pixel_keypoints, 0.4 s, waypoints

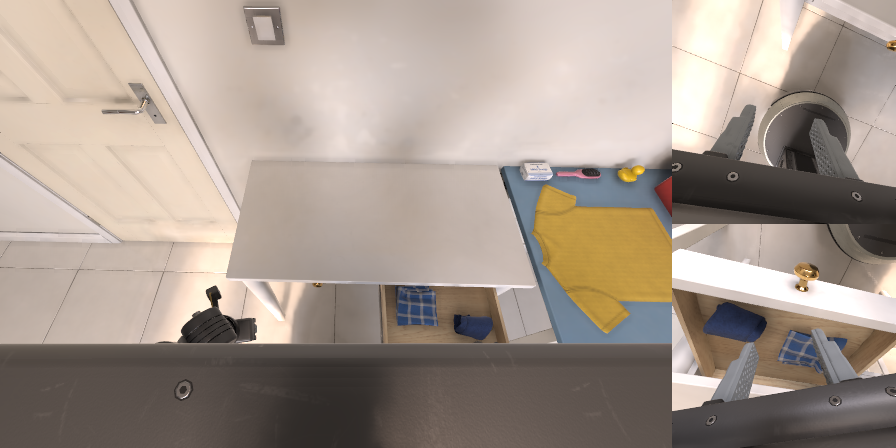R 341 336 768, 0 17 99, -92 40 -7, 58. L -239 264 727, -5 31 95, 99 -10 9, 59. Base. Head 0 60. Camera 1624, 0 -50 -87

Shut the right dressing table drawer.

R644786499637733495607736505 L388660500 B500500500
